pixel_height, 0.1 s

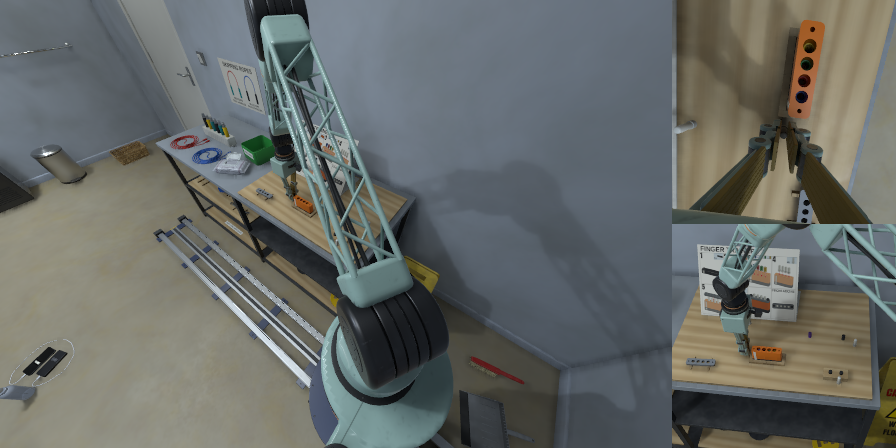R -232 805 904, 0 100 0, -61 0 -79, 10. Base. Camera 860, 0 75 66, 100 0 0

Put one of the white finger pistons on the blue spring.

R292194062500500500490 B500500500
